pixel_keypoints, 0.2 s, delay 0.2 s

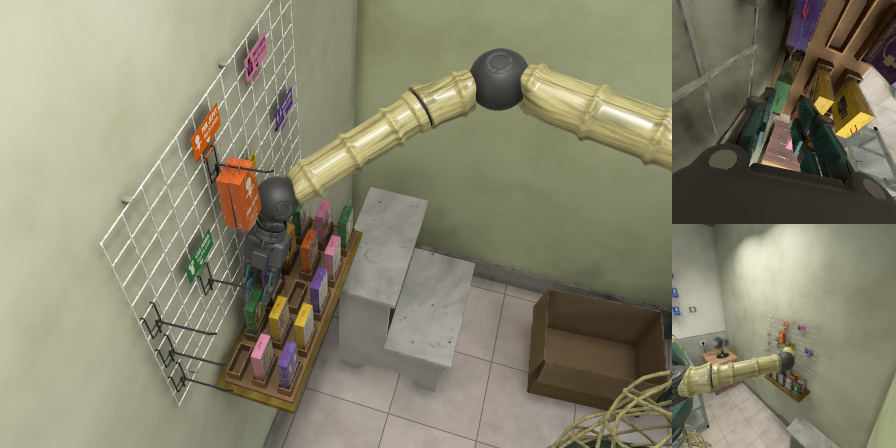R -163 139 1343, -21 81 55, 94 32 -10, 32. Base. Camera 1301, 0 -63 -78

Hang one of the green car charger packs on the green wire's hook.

R431532503419597501428600504 B500500500
